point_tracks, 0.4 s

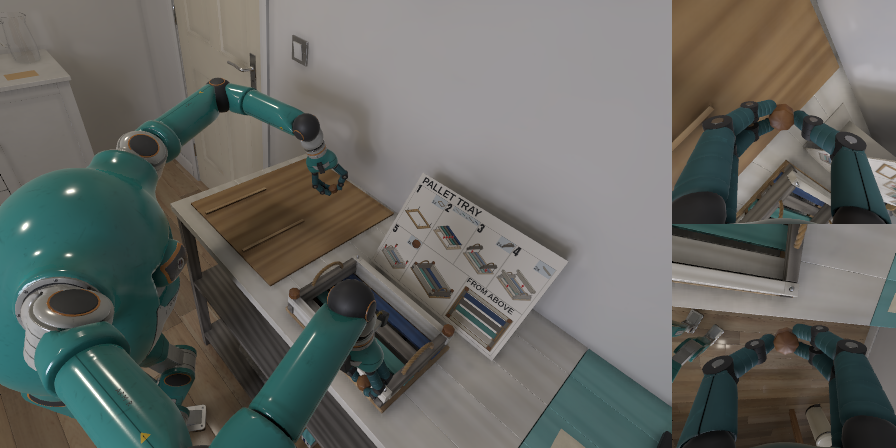R 51 296 756, 12 75 65, 79 32 -52, 17, tips 0 -17 145, 12 17 146, -12 17 146. L -7 -111 1224, 30 61 73, 95 -21 -22, 17, tips 0 17 144, 12 -16 146, -12 -17 146. Base. Camera 1683, 10 -75 -66
0: (356.8, 344.2, 0.678)
1: (354.1, 374.3, 0.765)
2: (370.4, 384.7, 0.746)
3: (0.000, -0.017, 0.145)
4: (0.012, 0.017, 0.146)
5: (-0.012, 0.017, 0.146)
10: (319.7, 158.0, 1.136)
11: (338.4, 185.2, 1.220)
12: (327.0, 187.9, 1.228)
13: (0.000, 0.017, 0.144)
14: (0.012, -0.016, 0.146)
15: (-0.012, -0.017, 0.146)
base: (0.000, 0.000, 0.000)

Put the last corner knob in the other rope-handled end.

0: (370.3, 343.3, 0.692)
1: (366.5, 374.9, 0.776)
2: (376.2, 381.2, 0.765)
3: (0.000, -0.006, 0.141)
4: (0.012, 0.008, 0.143)
5: (-0.012, 0.009, 0.144)
10: (324.6, 165.9, 1.106)
11: (341.1, 194.1, 1.190)
12: (334.5, 197.2, 1.191)
13: (0.000, 0.001, 0.139)
14: (0.012, -0.005, 0.142)
15: (-0.012, -0.005, 0.142)
